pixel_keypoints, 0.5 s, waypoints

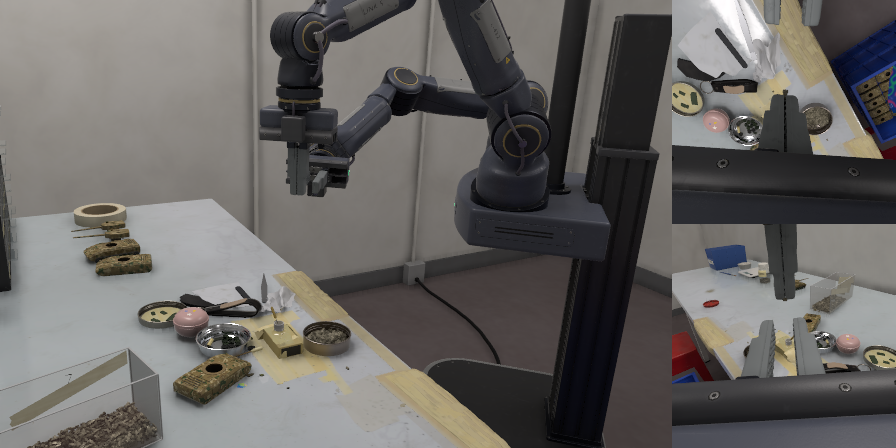R -47 -66 990, -14 34 -93, -99 -9 11, 16. L -59 -59 913, -3 95 31, 98 9 -16, 0. Camera 426, 3 -95 -31

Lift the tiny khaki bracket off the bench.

R482426473478451468457449470 L464327508469442507456441507
